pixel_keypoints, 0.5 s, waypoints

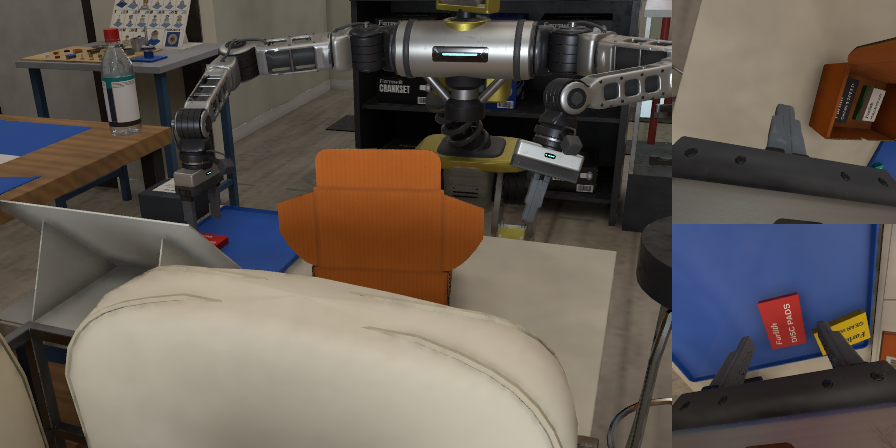R -278 -8 1552, 4 92 38, -40 36 -84, 78. L 336 -17 1280, -26 95 17, -95 -28 11, 0. Base. Camera 640, -4 -92 -38

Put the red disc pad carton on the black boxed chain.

R364442512383508511357534512 L712385500 B500500500
